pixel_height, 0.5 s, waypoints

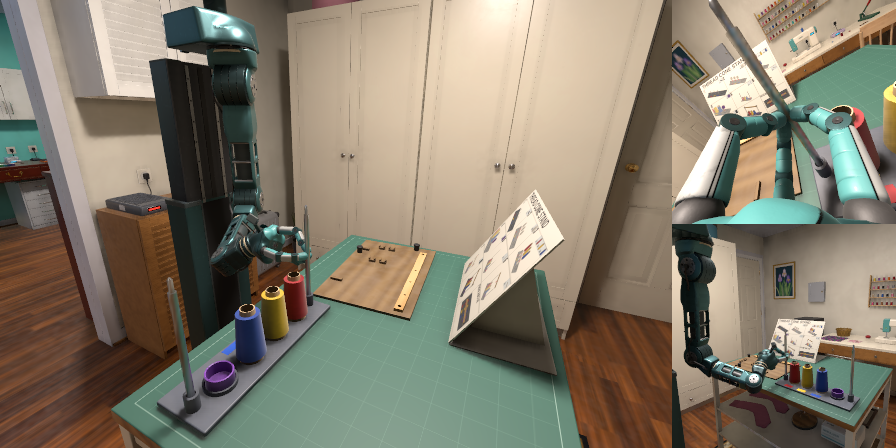R -70 306 685, 88 1 -47, -24 86 -44, 4, tips 0 -6 147, 15 8 151, -7 4 149. Base. Camera 452, 0 32 95, 100 0 0

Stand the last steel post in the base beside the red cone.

R305256136500500499521t500518487i463479469m528484475 B500500500
